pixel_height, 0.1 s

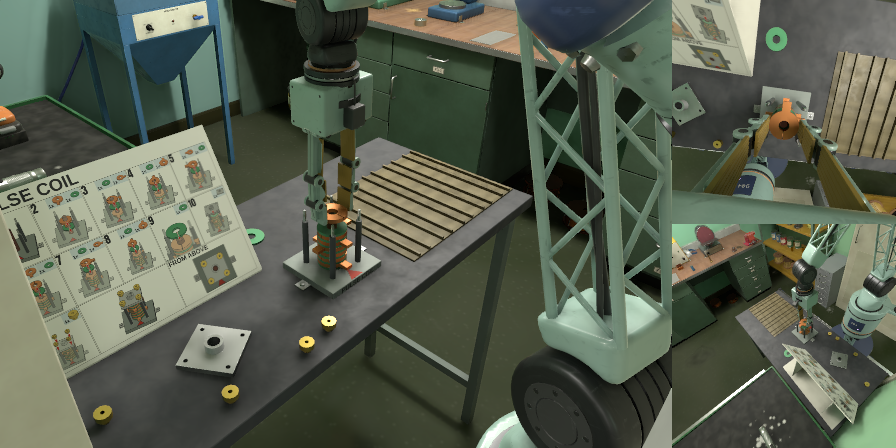R -6 548 891, 0 100 0, 69 0 72, 56. Base. Camera 693, 0 55 83, 100 0 0

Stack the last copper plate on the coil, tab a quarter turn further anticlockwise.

R331203143500499500490 B500500500
